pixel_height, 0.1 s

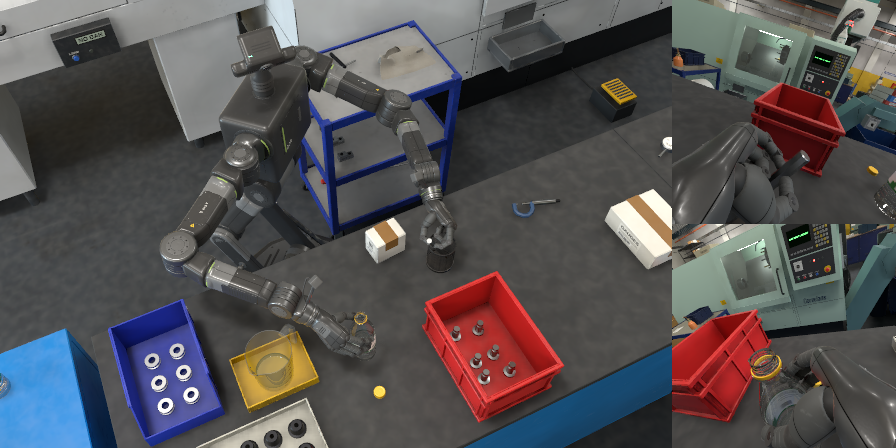R 2 1507 745, 76 58 29, 36 -1 -93, 55, tips 16 10 124, 21 79 125, 4 82 125, -13 81 122, -28 76 109. L 199 1515 996, -39 54 -75, -82 17 54, 2, tips 18 -34 106, 19 -57 107, 7 -45 63, -10 -43 56, -22 -42 51. Camera 1641, -4 81 58, 100 5 0

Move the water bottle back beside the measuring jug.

R363329133500500500485t499518498i499489498m500495500r500498499l500500500 L431248125500500500498t503480489i505521483m500500500r500500500l500500500
